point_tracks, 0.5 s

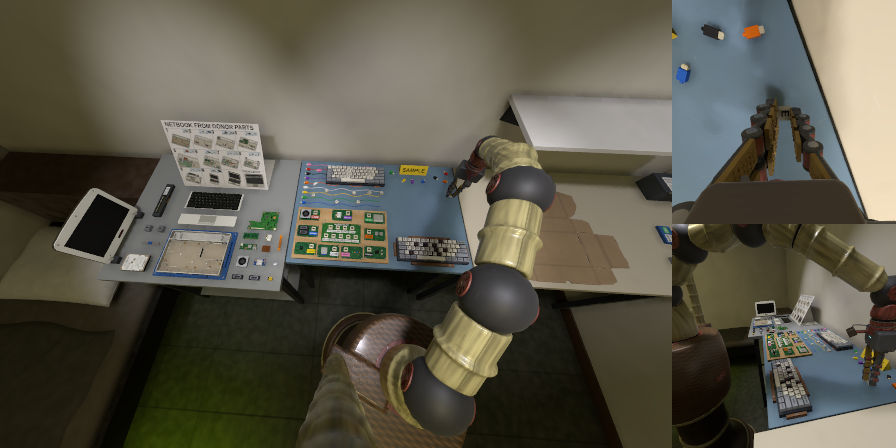R 537 -145 1033, 0 44 90, 91 38 -19, 15. Base. Camera 919, 0 -44 -90
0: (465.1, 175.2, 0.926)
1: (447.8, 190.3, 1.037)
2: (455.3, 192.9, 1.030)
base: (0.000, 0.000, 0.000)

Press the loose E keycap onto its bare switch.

0: (460.7, 182.4, 0.880)
1: (443.7, 199.2, 0.986)
2: (450.3, 198.6, 0.988)
